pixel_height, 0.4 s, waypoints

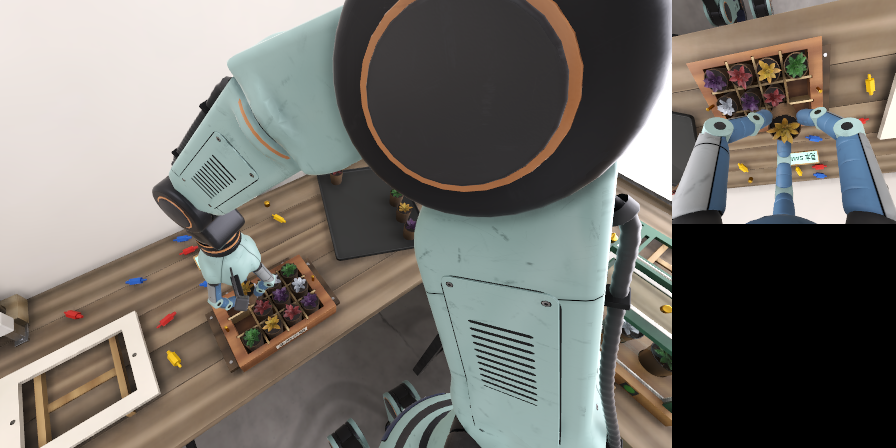R -168 529 271, 0 100 0, -100 0 10, 32, tips 0 -24 146, 22 12 146, -20 12 146. Base. Camera 657, 0 78 63, 100 0 0

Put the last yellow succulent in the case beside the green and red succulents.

R237310087500499500485t500508497i490494496m511493495
